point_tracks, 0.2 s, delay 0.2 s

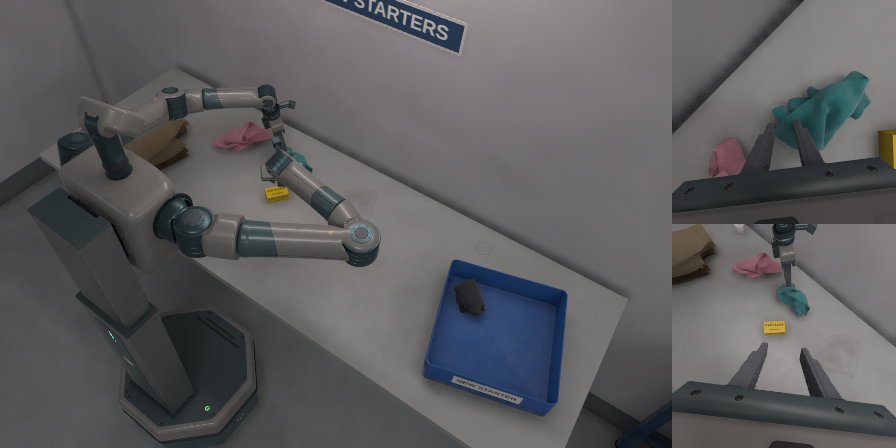R -174 -150 1787, -6 7 100, 100 -5 6, 59. L -220 -324 2189, 14 57 81, 33 74 -58, 35. Base. Camera 1565, 2 -63 -78
0: (281.5, 172.2, 1.667)
1: (271.0, 178.5, 1.784)
2: (294.7, 177.6, 1.789)
10: (274.4, 122.8, 2.092)
11: (283.1, 148.4, 2.173)
12: (279.4, 139.7, 2.205)
base: (0.000, 0.000, 0.000)

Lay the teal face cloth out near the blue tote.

10: (274.1, 123.9, 2.098)
11: (282.6, 149.1, 2.179)
12: (279.2, 140.9, 2.210)
